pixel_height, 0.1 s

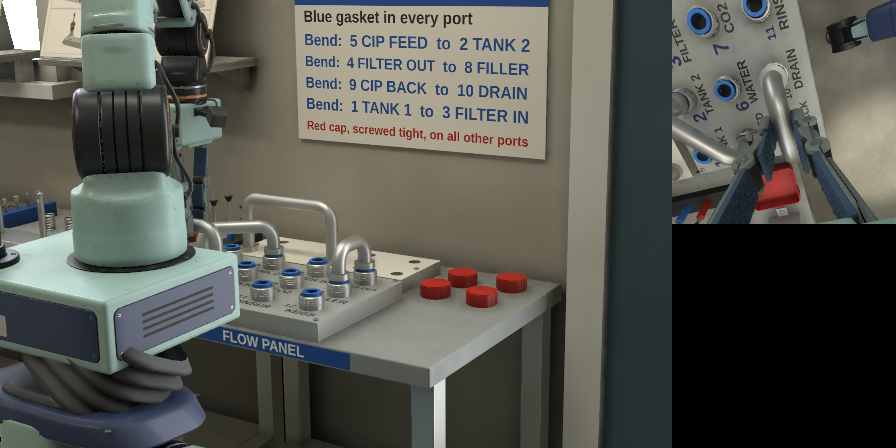R -229 392 1663, 0 100 -1, -56 0 -83, 20. Base. Camera 527, -1 24 97, 100 2 0

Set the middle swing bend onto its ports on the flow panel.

R191221132500500500481
